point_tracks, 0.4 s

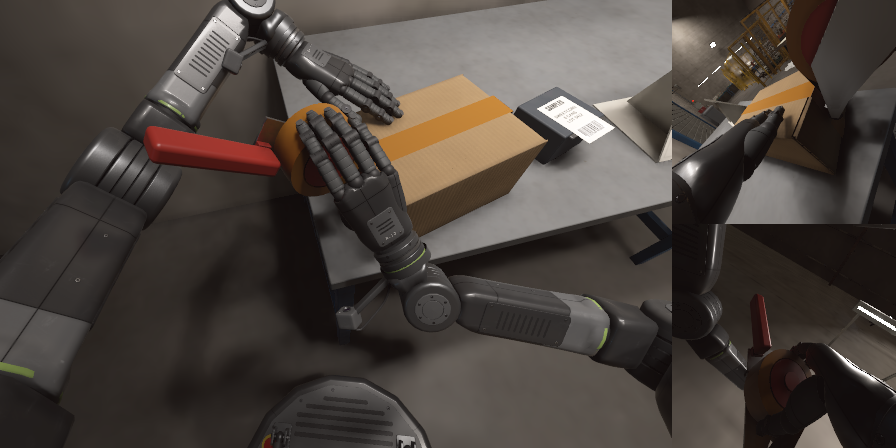R -16 -84 390, -49 -75 46, -25 -38 -89, 96, tips 21 -7 124, 20 113 119, 4 110 125, -14 103 122, -34 88 109. L 6 -179 550, 24 56 79, -91 -16 39, 30, tips 55 -104 74, 27 -144 97, 4 -154 101, -18 -144 98, -40 -123 85. Base. Head 5 47. Camera 468, -2 -53 -85
0: (373.3, 228.2, 0.336)
1: (334.2, 180.7, 0.442)
2: (307.5, 128.3, 0.339)
3: (0.021, -0.007, 0.124)
4: (0.020, 0.113, 0.119)
5: (0.004, 0.110, 0.125)
6: (-0.014, 0.103, 0.122)
7: (-0.034, 0.088, 0.109)
10: (320.0, 58.6, 0.455)
11: (325.9, 123.8, 0.560)
12: (351.2, 124.7, 0.541)
13: (0.055, -0.104, 0.074)
14: (0.027, -0.144, 0.097)
15: (0.004, -0.154, 0.101)
16: (-0.018, -0.144, 0.098)
17: (-0.040, -0.123, 0.085)
base: (0.000, 0.000, 0.000)
head: (0.089, 0.820)

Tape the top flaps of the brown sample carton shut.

0: (392.4, 214.7, 0.337)
1: (341.2, 172.5, 0.438)
2: (338.6, 112.0, 0.345)
3: (0.004, 0.013, 0.124)
4: (0.023, 0.097, 0.124)
5: (0.004, 0.093, 0.127)
6: (-0.013, 0.097, 0.123)
7: (-0.033, 0.087, 0.110)
10: (322.0, 65.0, 0.465)
11: (327.3, 128.2, 0.568)
12: (344.7, 129.6, 0.556)
13: (0.056, -0.104, 0.074)
14: (0.027, -0.142, 0.099)
15: (0.002, -0.133, 0.120)
16: (-0.018, -0.140, 0.104)
